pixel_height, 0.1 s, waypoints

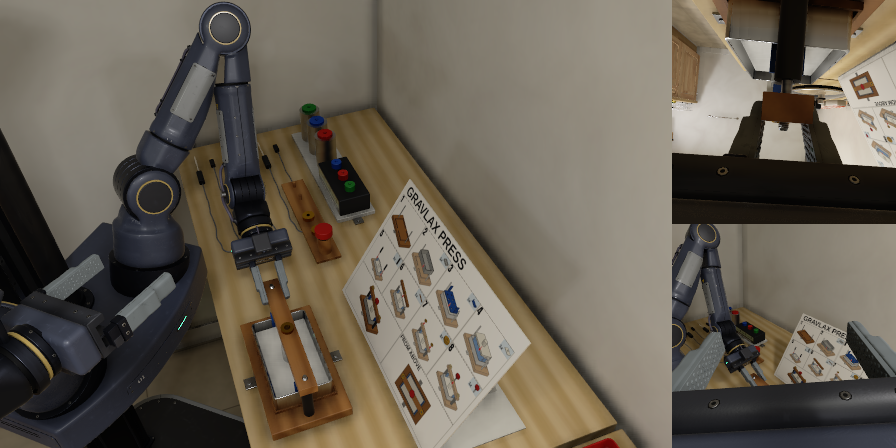R -263 496 477, 49 7 87, 86 -19 -47, 110. L -156 868 771, 28 48 -83, 94 1 33, 32. Base. Camera 993, -3 67 74, 100 5 0

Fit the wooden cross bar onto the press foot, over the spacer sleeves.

R125275497 L274295122500499500469 B500500500
